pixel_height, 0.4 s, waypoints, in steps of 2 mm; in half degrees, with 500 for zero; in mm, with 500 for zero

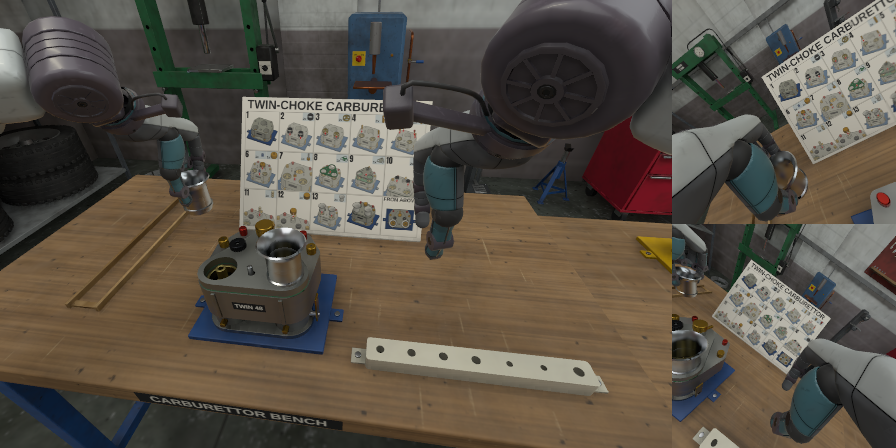R 117 240 318, 0 100 1, 2 -1 100, 23, tips 22 28 153, 23 89 155, 8 54 93. L -272 282 512, 0 100 4, -2 4 -100, 25, tips 21 -26 153, 22 -88 154, 9 -54 81. Camera 1284, -1 59 81, 100 1 0

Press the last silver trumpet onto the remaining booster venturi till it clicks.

R428229521500501500501t500499500i499499500m500499499 L185185526499500500485t503466491i505533490m500499499
